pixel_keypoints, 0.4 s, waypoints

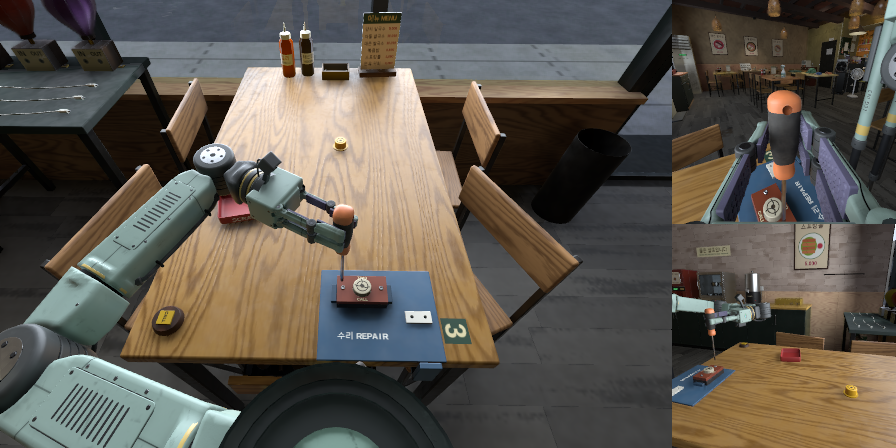R 6 6 488, 87 41 -27, -49 67 -56, 32. Base. Head 0 50. Camera 598, 0 -64 -77

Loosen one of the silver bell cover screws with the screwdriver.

R443469520508507504502520541 B500500500
